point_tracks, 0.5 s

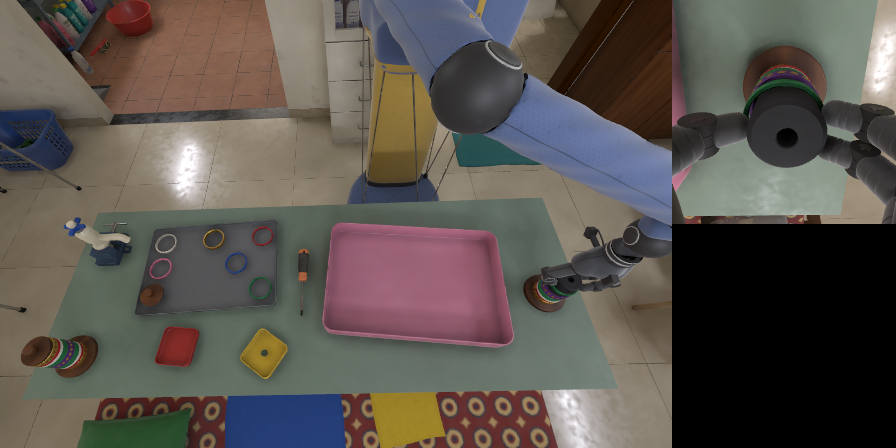R 602 152 805, 5 48 88, 100 2 -6, 53, tips 0 -38 163, 15 38 166, -15 37 165. Base. Camera 914, -4 -48 -88
0: (596.9, 264.4, 0.700)
1: (550.4, 280.6, 0.808)
2: (579.5, 281.5, 0.803)
3: (0.000, -0.038, 0.163)
4: (0.015, 0.038, 0.166)
5: (-0.015, 0.037, 0.165)
base: (0.000, 0.000, 0.000)

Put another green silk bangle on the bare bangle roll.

0: (592.5, 266.6, 0.712)
1: (546.8, 282.2, 0.820)
2: (576.4, 283.0, 0.815)
3: (0.000, -0.039, 0.166)
4: (0.015, 0.040, 0.170)
5: (-0.015, 0.039, 0.169)
